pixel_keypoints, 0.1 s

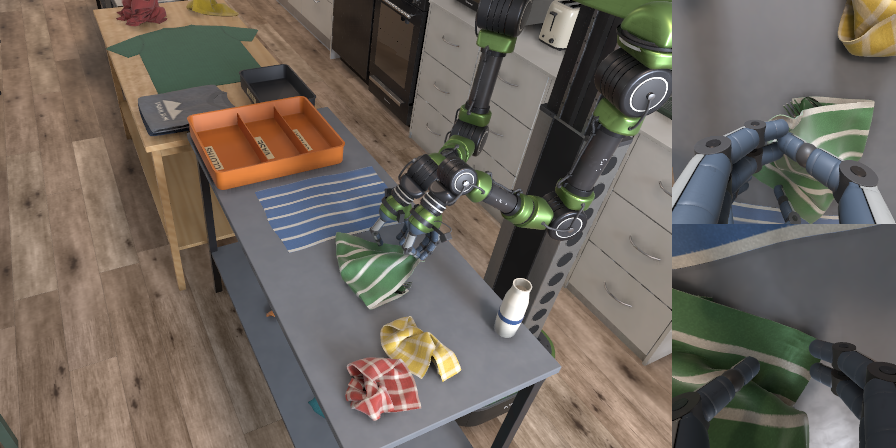R 155 45 1551, -5 75 65, 96 -15 25, 44, tips 0 -30 145, 12 30 146, -12 30 146. L 210 76 1392, -5 75 66, -87 29 -40, 0, tips 0 3 141, 12 -5 144, -12 -6 144. Base. Camera 1083, 5 -75 -65

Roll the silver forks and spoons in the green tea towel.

R556479503539528505563526502t500497501i500502501m500502501 L588490500t500482489i500517491m500519490 B500500500
